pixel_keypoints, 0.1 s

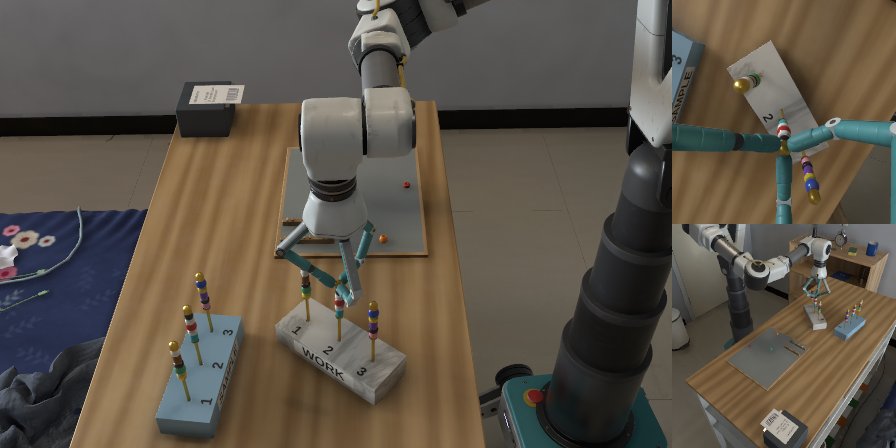R 5 106 1074, 4 75 66, 98 8 -15, 8, tips 0 -10 167, 9 5 166, -9 6 167. Base. Camera 1729, -4 -75 -66

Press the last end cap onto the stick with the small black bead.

R497519502494608501507610502t500503498i496499498m504497499
